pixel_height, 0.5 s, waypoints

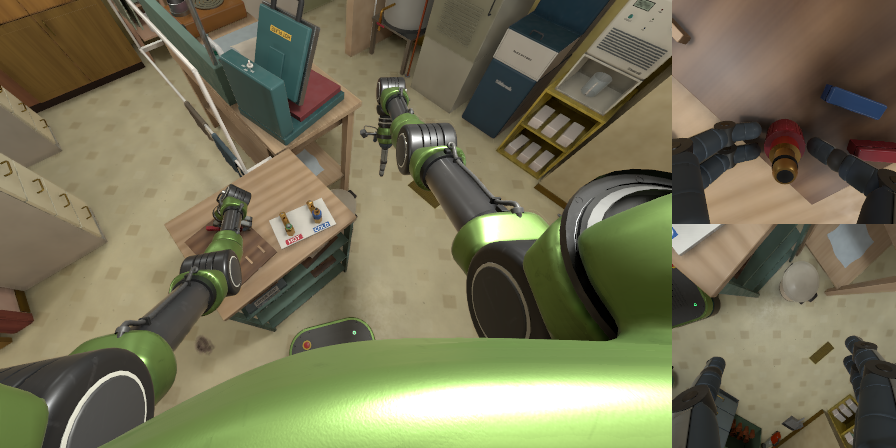R 164 753 650, -1 100 10, -3 -10 99, 126, tips 0 -75 146, 12 74 147, -12 74 147. L -394 942 437, 0 100 0, -100 0 -6, 44, tips 0 31 129, 12 -30 131, -12 -30 131. Base. Camera 956, 0 90 44, 100 0 0

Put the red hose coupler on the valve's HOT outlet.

R379154203500499500500 L237227013499501500489t500493500i500506500m500506500 B500500500
